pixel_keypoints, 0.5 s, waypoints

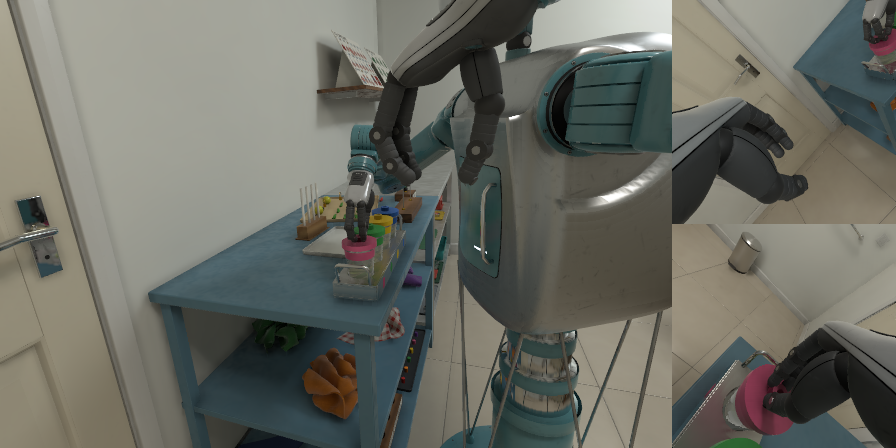R 54 24 782, 4 96 28, -37 28 -89, 9, tips 15 29 124, 22 50 125, 3 57 126. L 90 -49 316, 7 96 28, 86 9 -51, 34, tips 15 -22 124, 21 -71 125, 5 -72 126. Base. Camera 378, -7 -96 -28

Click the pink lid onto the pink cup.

R523428498525508492523512502t501511497i499496498m501493497 L603186500631414503574413496t500500500i500500501m500500500 B500500500
